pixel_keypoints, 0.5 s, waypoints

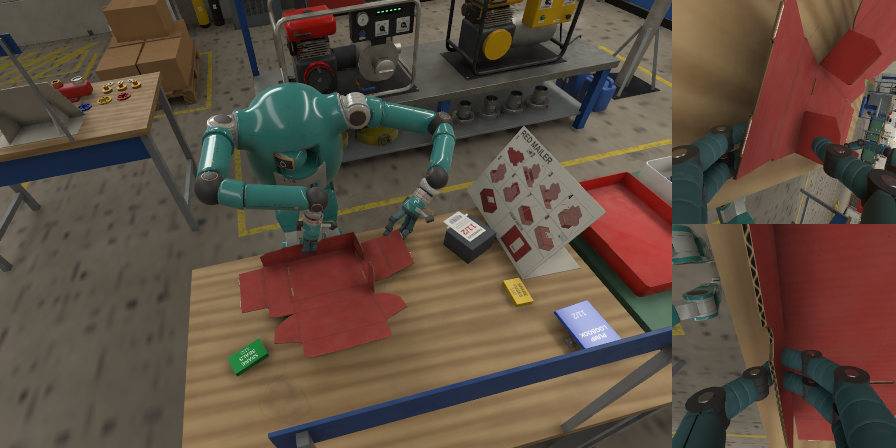R -99 79 1239, -19 64 75, 19 77 -61, 0, tips 0 -10 144, 12 4 145, -12 4 145. L 190 34 1247, -59 78 20, -58 -24 -78, 50, tips 0 34 146, 12 -33 147, -12 -33 147. Base. Camera 1812, -8 -67 -73

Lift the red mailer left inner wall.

R475504505469533505470540505t500522488i500485493m500486493 L561453422534498446547501438t500500500m500502500 B500500500
